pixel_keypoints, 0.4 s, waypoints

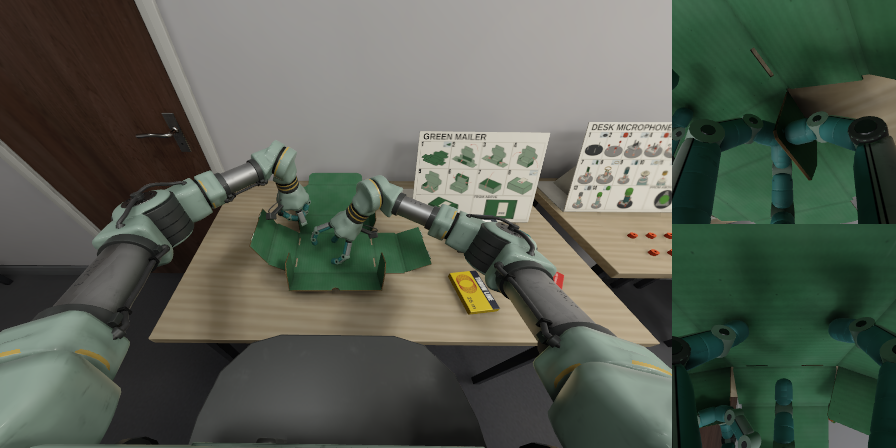R -24 70 699, -50 61 61, -44 44 -79, 74, tips 0 -42 145, 42 27 145, -37 21 146. L -118 -13 737, 9 61 79, -100 2 10, 1, tips 0 10 131, 6 -5 132, -5 -5 132. Base. Head 1 45. Camera 1375, 0 -70 -71

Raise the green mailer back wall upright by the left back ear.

R517496495500521486488539503t500508499i491491500m511494498 L455477488461515485465515487t500488491i485511485m515511485 B500500500 E500500
